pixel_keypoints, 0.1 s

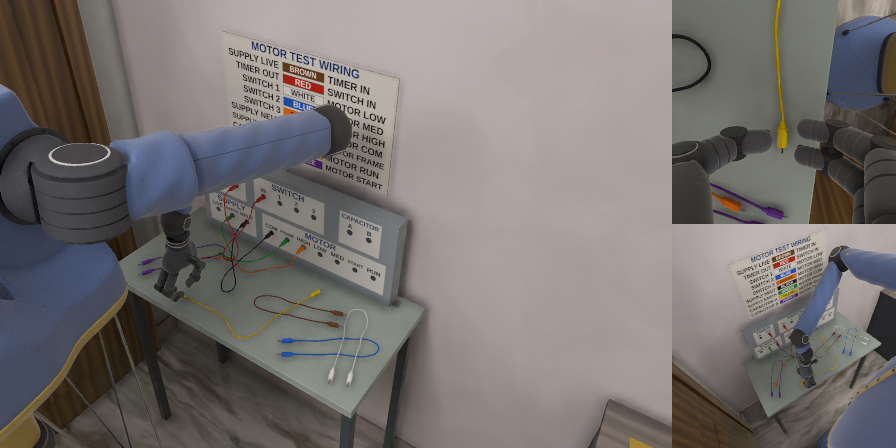R -445 191 1604, -10 77 63, -57 48 -67, 22, tips 0 -23 158, 15 22 160, -15 22 160. Camera 1178, 3 -79 -61

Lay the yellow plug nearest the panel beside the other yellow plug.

R347547496358586498344600495t500500500i500500500m500500500
